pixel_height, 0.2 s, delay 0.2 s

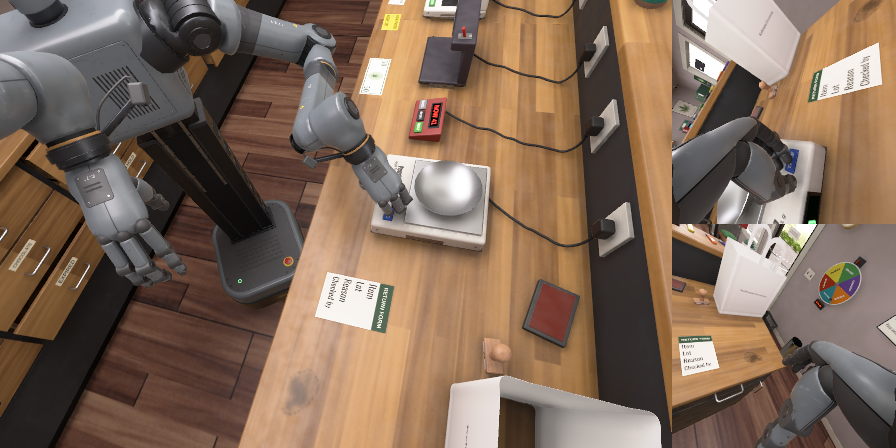R -305 409 209, 0 100 0, 35 0 -94, 96, tips 17 -13 122, 29 106 124, 6 107 125, -18 107 121. L 28 635 373, 21 97 14, -55 0 84, 15, tips 16 -31 123, 25 -62 124, 6 -63 125, -14 -63 121. Camera 706, -11 88 46, 99 13 0

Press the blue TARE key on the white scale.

R166235296 L385199078500505503521t501511500i501484501m500489500r499490500
